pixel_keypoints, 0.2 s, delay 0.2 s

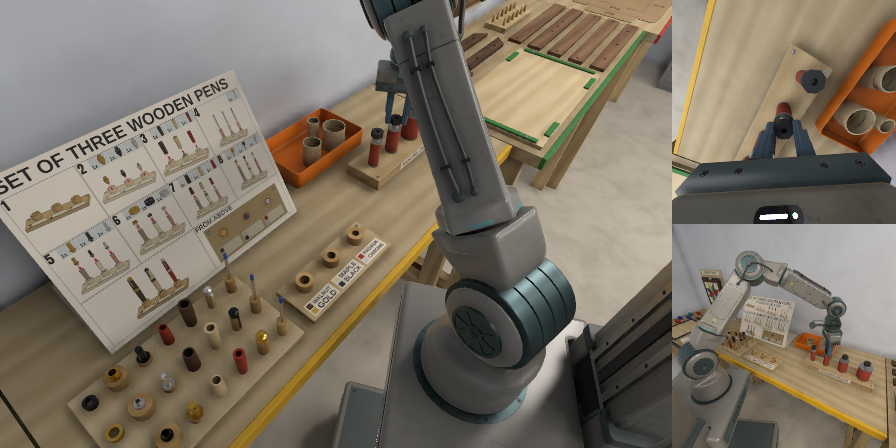R 135 -237 935, -5 68 74, -99 -11 3, 25. Base. Camera 1495, 5 -68 -73

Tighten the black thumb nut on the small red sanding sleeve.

R567264499572341500545338499 B500500500
